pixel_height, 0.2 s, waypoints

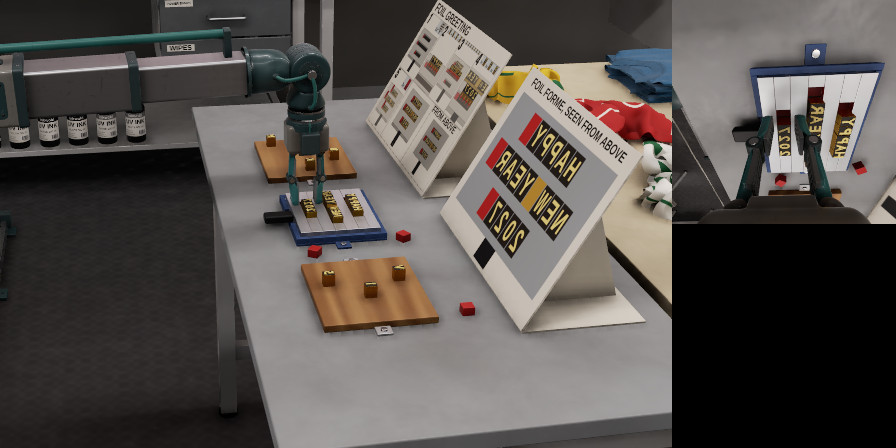R -40 767 1794, 0 100 0, 98 0 20, 27. Base. Camera 808, 1 42 91, 100 -2 0

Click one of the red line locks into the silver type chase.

R305188052500499500500 B500500500
